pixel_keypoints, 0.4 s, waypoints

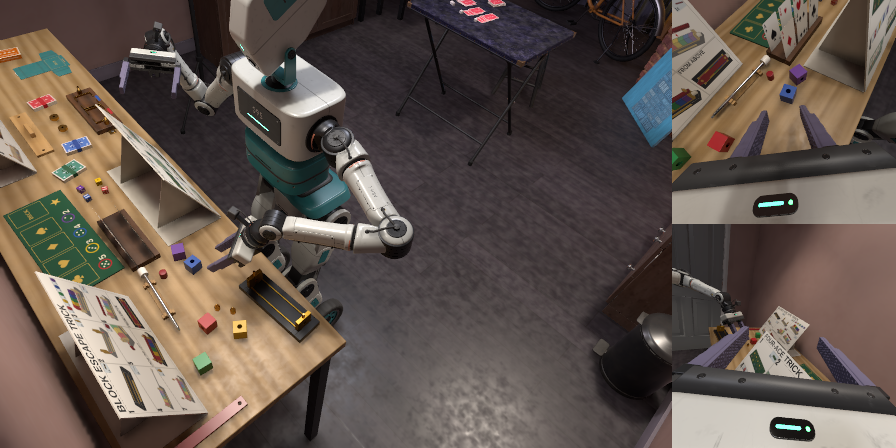R -541 -384 1351, 12 81 -58, -97 -3 -25, 128. L -336 95 1318, -70 36 62, 16 -76 62, 58. Base. Camera 1192, 8 -65 -76

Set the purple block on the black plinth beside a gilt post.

R317263500 L366492561345509547342540548 B500500500
